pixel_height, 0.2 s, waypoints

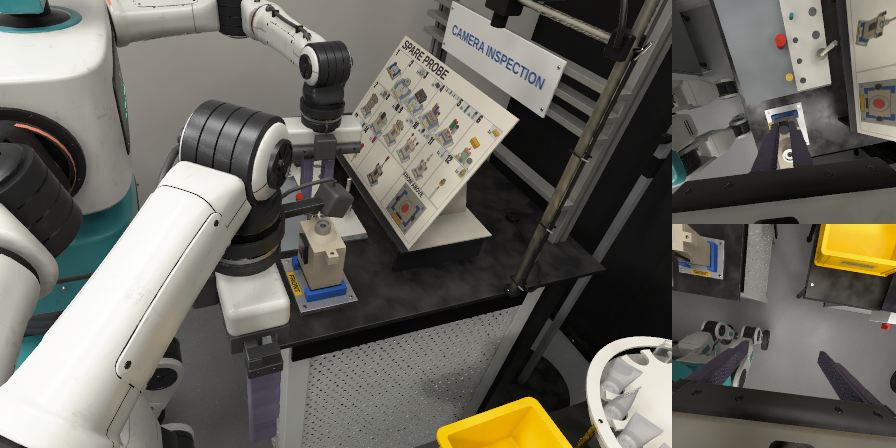R -53 429 283, 0 100 0, 36 0 -93, 128. L 9 506 673, 0 100 0, 96 0 26, 18. Base. Camera 653, 6 63 78, 100 -9 0

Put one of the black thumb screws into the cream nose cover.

R246366224 L313206145500500500490 B500500500
